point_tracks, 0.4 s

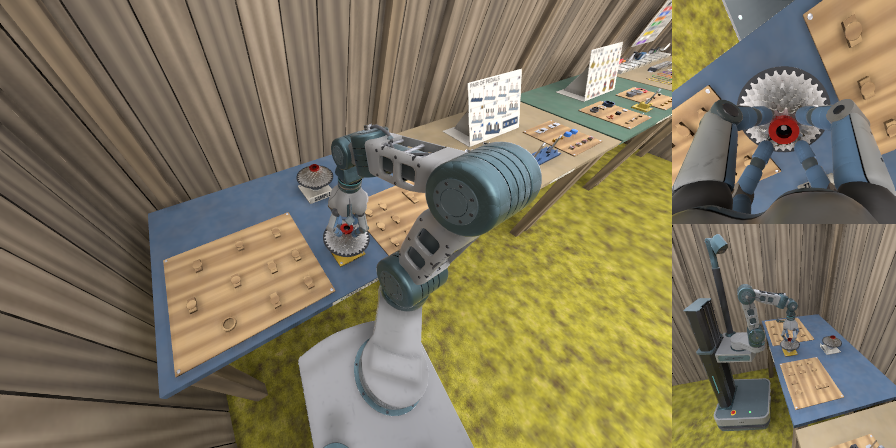R 33 6 712, 0 64 77, -69 -55 46, 47, tips 0 -33 158, 33 0 157, 0 33 158, -33 0 158. Base. Camera 673, 0 -65 -76
0: (347.7, 196.4, 0.620)
1: (353.9, 231.2, 0.696)
2: (338.3, 219.1, 0.727)
3: (0.000, -0.033, 0.158)
4: (0.033, 0.000, 0.157)
5: (0.000, 0.033, 0.158)
6: (-0.033, 0.000, 0.158)
base: (0.000, 0.000, 0.000)

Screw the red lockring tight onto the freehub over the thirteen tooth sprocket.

0: (347.5, 196.4, 0.620)
1: (356.8, 224.5, 0.713)
2: (335.0, 225.6, 0.710)
4: (0.034, 0.000, 0.157)
5: (0.000, 0.034, 0.158)
6: (-0.033, 0.000, 0.157)
